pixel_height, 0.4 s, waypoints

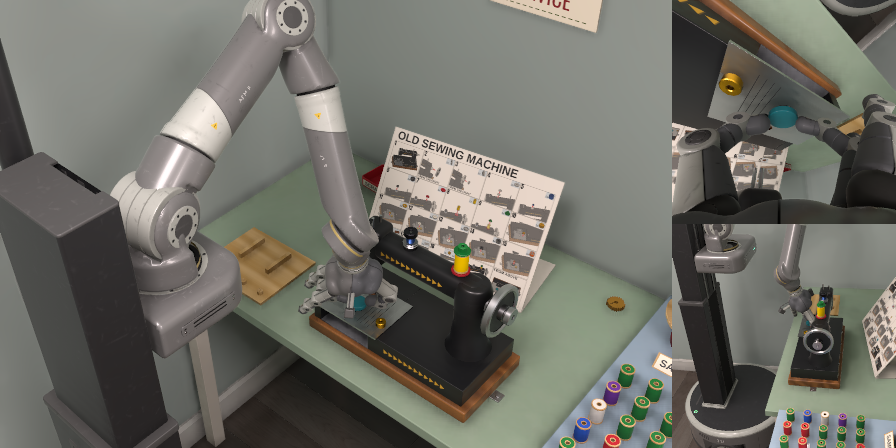R 15 1222 1288, 4 93 36, -99 -2 16, 31, tips 0 -29 158, 30 108 170, 0 25 160, -30 105 171. Base. Camera 1321, -1 62 79, 100 2 0

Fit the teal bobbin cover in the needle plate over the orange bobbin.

R356301093500500500485t500502499i500500500m500496498r500500500 B500500500
